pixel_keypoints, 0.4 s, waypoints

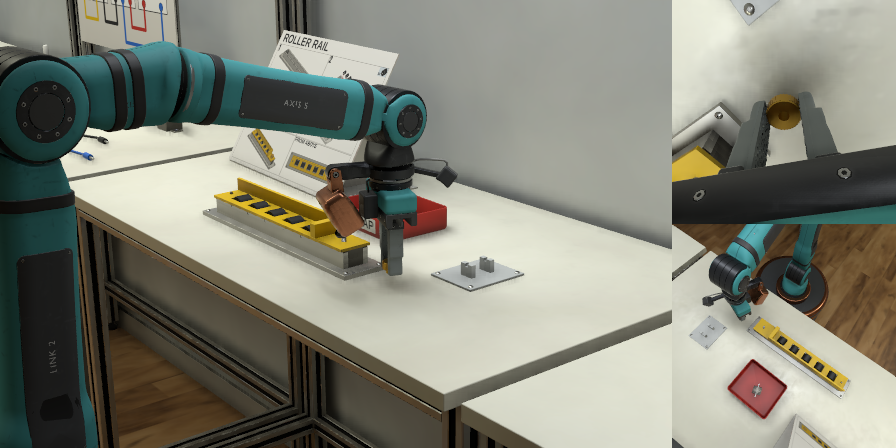R 83 58 1672, 3 95 31, 24 29 -93, 27. Camera 602, -3 -95 -31

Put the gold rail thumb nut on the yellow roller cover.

R529375512528487504533492519
